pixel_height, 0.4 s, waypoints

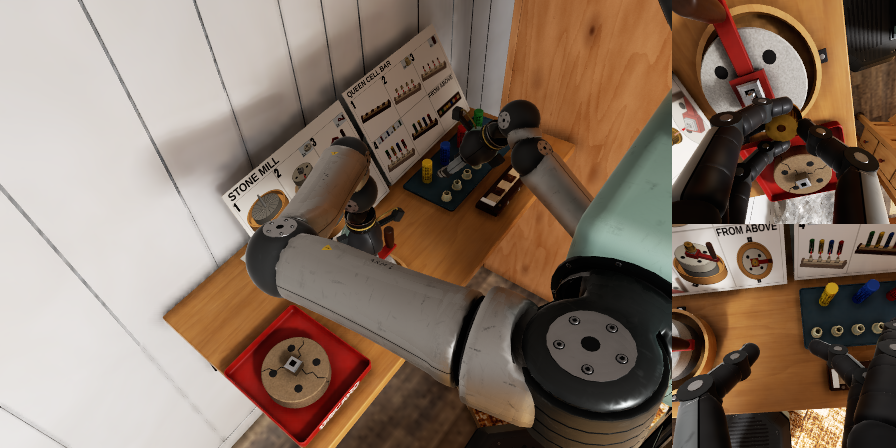R 164 815 880, -45 79 41, 67 -1 75, 48, tips 0 -34 145, 23 96 135, 0 32 147, -23 102 129. L -46 875 644, 1 100 0, 44 0 -90, 26, tips 0 21 144, 23 -2 144, 0 -24 147, -23 1 146. Base. Camera 1038, -10 74 66, 99 13 0

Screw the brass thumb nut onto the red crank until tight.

R451163223500500500501t500500500i500504496m500500500r500500500 L363256163499466500485t500490497i500501499m500515495r500500500 B500500500
